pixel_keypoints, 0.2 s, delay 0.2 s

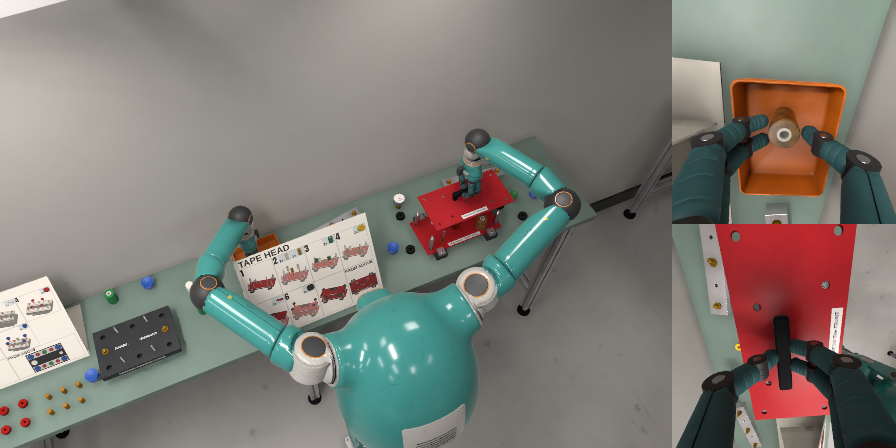R 414 -110 1944, 3 55 84, 38 77 -52, 9, tips 0 -14 145, 12 12 146, -12 12 146. L -280 109 2012, 2 55 84, -44 -75 50, 35, tips 0 28 146, 12 -25 147, -12 -24 147. Base. Camera 2639, -4 -55 -83

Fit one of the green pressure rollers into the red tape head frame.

R633411499627443498629450500t500538473i500466478m500468481 L407509478409524482415552476t500509500i500489500m500488500 B500500500
